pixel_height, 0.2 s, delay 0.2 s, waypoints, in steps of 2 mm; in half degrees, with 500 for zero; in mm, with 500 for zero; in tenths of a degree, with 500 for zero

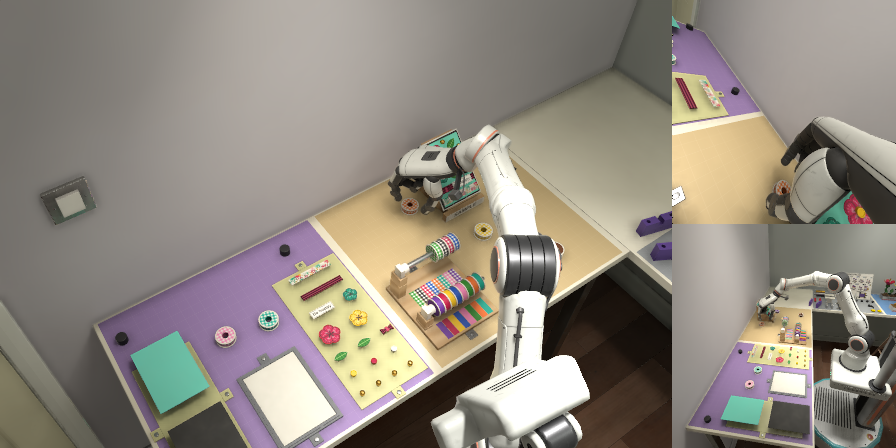R 186 1254 1120, -6 100 7, -86 -8 50, 33, tips 21 29 177, 21 104 178, 9 62 105, -14 57 94, -30 55 85. Base. Camera 2147, 0 77 64, 100 0 0

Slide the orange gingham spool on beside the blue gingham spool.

R409195433526493479499t500500500i500500500m500500500r500500500l500500499 B500500500
